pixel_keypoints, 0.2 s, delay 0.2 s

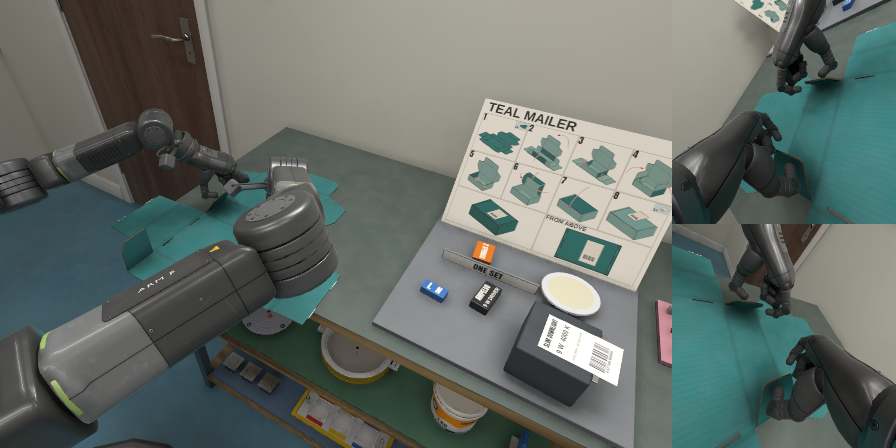R -140 -20 937, -5 70 71, -26 -70 67, 23, tips 20 21 106, 16 74 108, 6 44 74, -10 41 66, -21 39 59. L -267 -70 988, 6 75 66, -96 22 -16, 24, tips 19 -20 106, 16 -74 108, 6 -44 74, -10 -40 66, -21 -39 60. Base. Camera 1441, 3 -76 -65

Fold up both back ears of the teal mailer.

R434441523438509522437486526t497498501i500500500m500500500r500500499l500500500 L383413517386476516406468519t498501500i500500499m500500500r500500500l500500500 B500500500
